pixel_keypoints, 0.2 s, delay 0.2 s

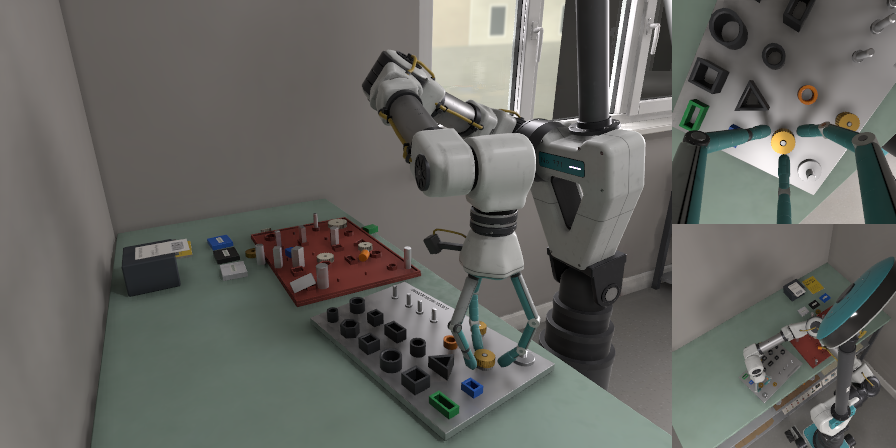R 223 197 676, 6 94 34, 84 -23 49, 38, tips 0 -26 199, 22 13 199, -22 13 199. Base. Camera 1301, -5 -94 -34

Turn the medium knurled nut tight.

R651587500651709486641679513t500504500i496497500m503498500 B500500500
